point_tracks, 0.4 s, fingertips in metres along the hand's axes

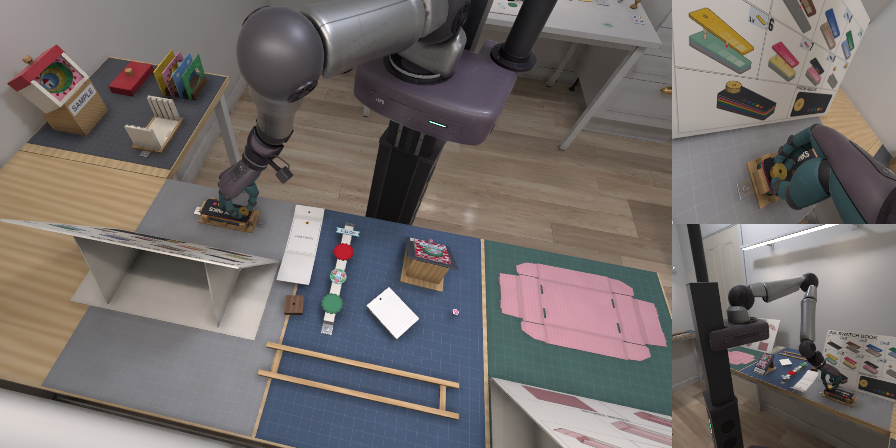R -228 -36 891, -4 55 83, -87 39 -30, 15, tips 15 31 124, 24 62 125, 7 62 125, -10 43 55, -22 42 51. Base. Camera 1644, 4 -55 -83
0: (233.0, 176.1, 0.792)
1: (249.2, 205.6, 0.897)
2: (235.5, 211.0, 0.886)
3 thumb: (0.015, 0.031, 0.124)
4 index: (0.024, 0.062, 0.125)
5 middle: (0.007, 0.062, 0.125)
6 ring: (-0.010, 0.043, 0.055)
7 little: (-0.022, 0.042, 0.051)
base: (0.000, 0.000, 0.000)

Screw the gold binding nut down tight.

0: (233.9, 176.4, 0.792)
1: (247.3, 207.6, 0.894)
2: (238.8, 209.0, 0.890)
3 thumb: (0.018, 0.044, 0.120)
4 index: (0.023, 0.056, 0.123)
5 middle: (0.006, 0.056, 0.123)
6 ring: (-0.010, 0.044, 0.055)
7 little: (-0.021, 0.041, 0.051)
